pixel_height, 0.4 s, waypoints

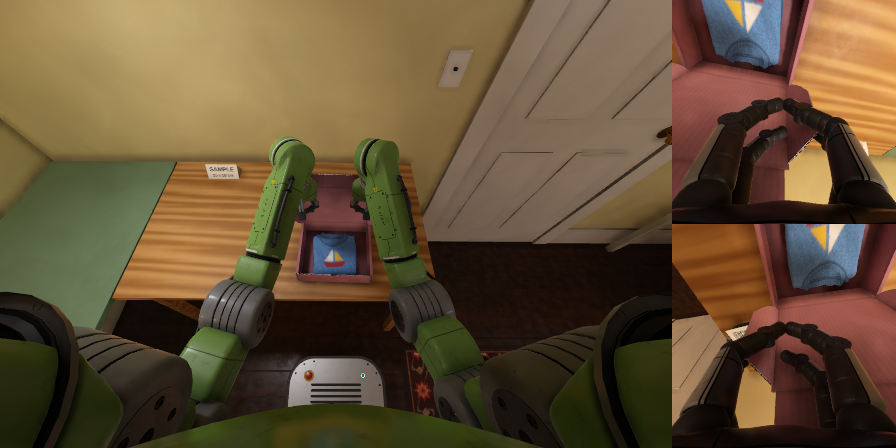R 92 609 458, 3 97 26, -99 0 14, 0, tips 19 -5 146, 18 8 146, -18 2 144, -18 -44 146. L -99 609 457, -3 97 25, -99 0 -14, 0, tips 18 5 146, 18 -8 146, -18 -2 145, -18 40 147. Base. Head 0 57. Camera 838, 0 84 54, 100 0 0

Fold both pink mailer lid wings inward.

R367205228500496500500t500502499i500497499m500500500r500500501 L300205228500505500500t500498499i500503499m500499500r500499500 B500500500 E500500
